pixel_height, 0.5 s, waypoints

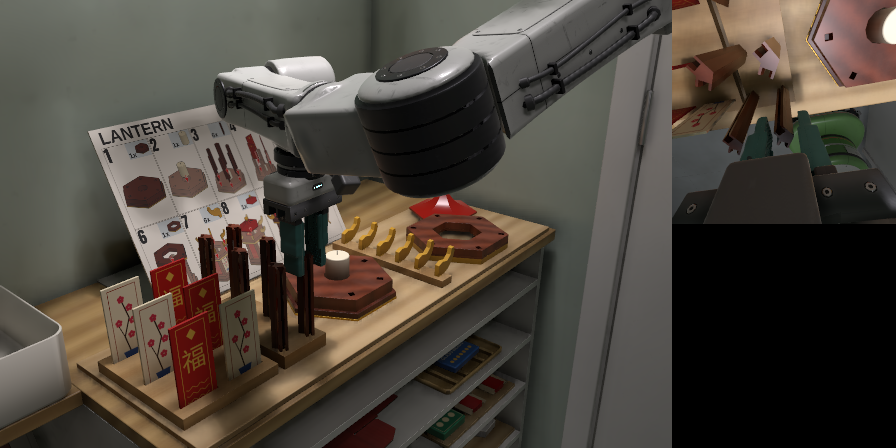R -43 389 827, 0 100 0, 66 0 75, 30. Base. Camera 527, 0 38 93, 100 1 0

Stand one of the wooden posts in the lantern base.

R304262134500500500470 B500500500
